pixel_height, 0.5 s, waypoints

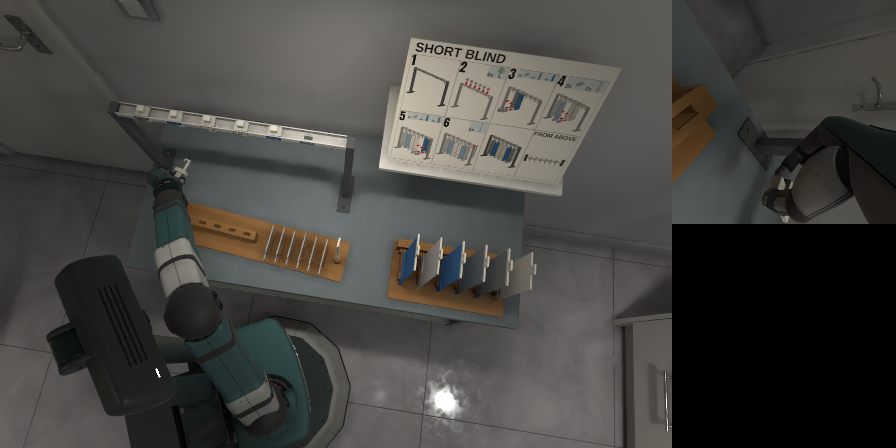R -434 1220 483, 26 81 52, -91 2 42, 6, tips 15 32 124, 15 62 125, 6 44 64. Base. Camera 1316, 1 96 27, 100 -1 0

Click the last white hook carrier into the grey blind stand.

R206164228485554534494t500506498i501493498m500500500 B500500500
